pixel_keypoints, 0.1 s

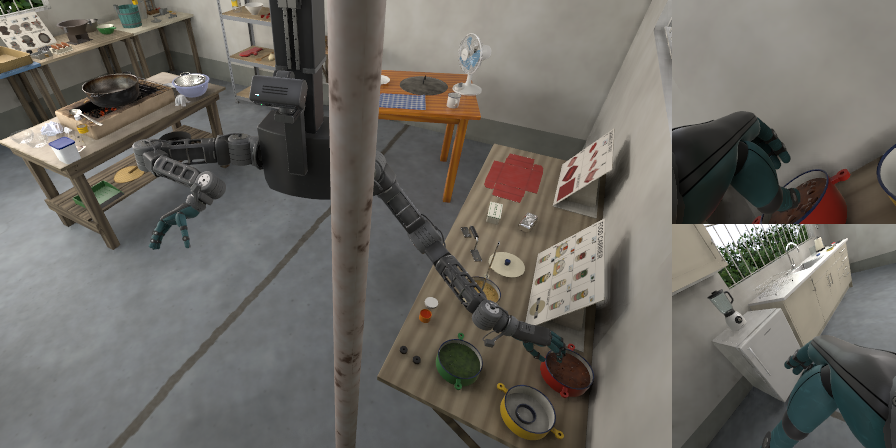R -510 63 1206, -3 97 -26, -98 2 18, 96, tips 15 -12 123, 21 106 124, 4 106 125, -13 107 122. L 656 409 1201, 61 75 26, -66 30 69, 34, tips 15 -22 124, 21 -71 125, 4 -72 125, -12 -72 122. Base. Camera 1219, -1 -75 -66

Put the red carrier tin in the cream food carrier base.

R340474500 L693658515703696513719695520t500500501i500500500m500500500 B500500500
